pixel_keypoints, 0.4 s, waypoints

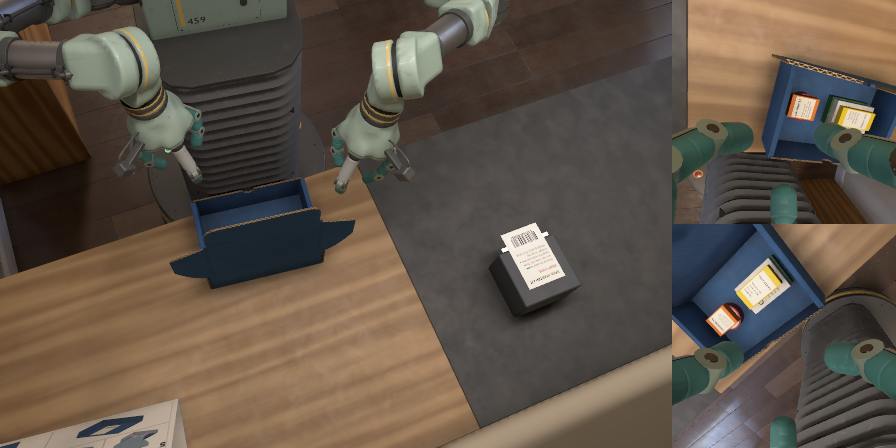R -241 -102 1026, 12 42 90, -57 -71 41, 57, tips 0 -37 146, 31 19 146, -32 18 146. L 23 -81 1057, -26 53 81, -44 68 -58, 44, tips 0 30 147, 26 -15 146, -26 -15 146. Base. Camera 2024, 6 -39 -92

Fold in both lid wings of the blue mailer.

R299472450357536455319513451t500499500i501500500m500500500 L533410465498500465519460469t500500500i500500500m500500501 B500500500
